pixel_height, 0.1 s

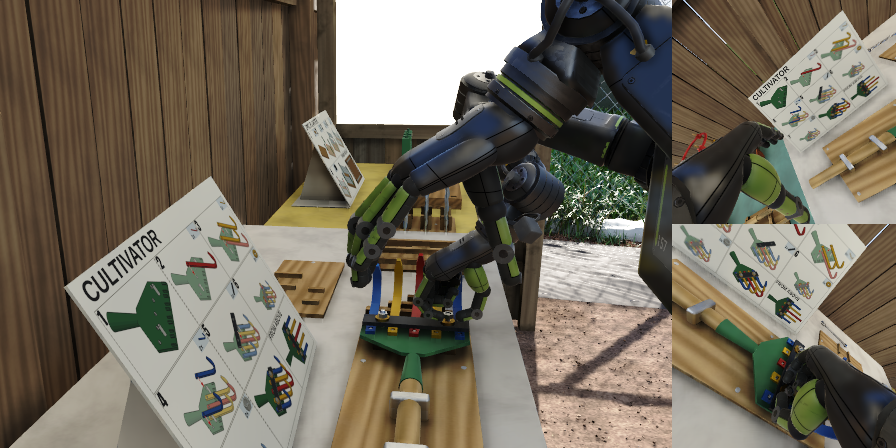R 163 394 828, 0 100 0, -99 0 14, 6, tips 18 32 107, 18 62 108, 6 44 74, -10 40 66, -21 39 60. L 81 179 478, 0 100 0, 99 0 -16, 96, tips 15 12 123, 21 -106 124, 4 -106 125, -13 -107 122, -28 -104 102. Base. Camera 451, 0 28 96, 100 1 0

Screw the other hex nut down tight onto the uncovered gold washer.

R452317058500500500501t500500500i500500500m500500499r500500500l500501499 L436267272500500500500
